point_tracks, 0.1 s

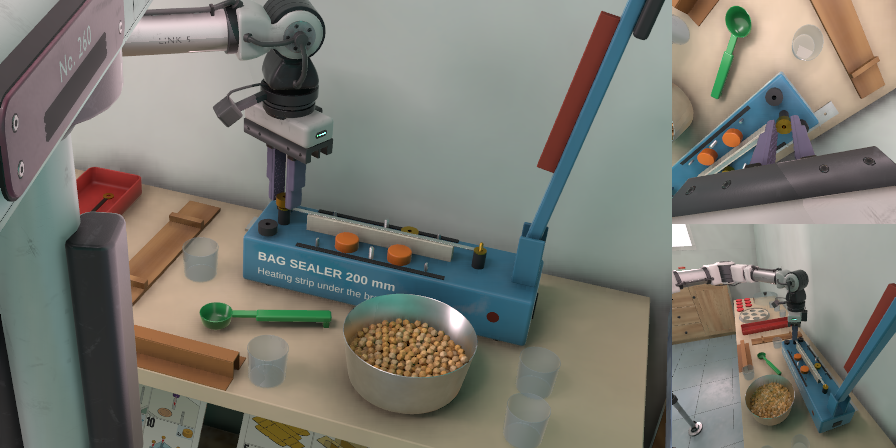R -65 -39 1199, -7 85 53, -72 -40 56, 20. Base. Camera 710, 7 -85 -52
0: (287.8, 107.0, 1.136)
1: (295.2, 198.9, 1.188)
2: (273.4, 186.7, 1.210)
base: (0.000, 0.000, 0.000)

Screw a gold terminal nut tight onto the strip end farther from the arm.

0: (287.1, 106.7, 1.136)
1: (297.0, 201.6, 1.182)
2: (270.5, 183.6, 1.217)
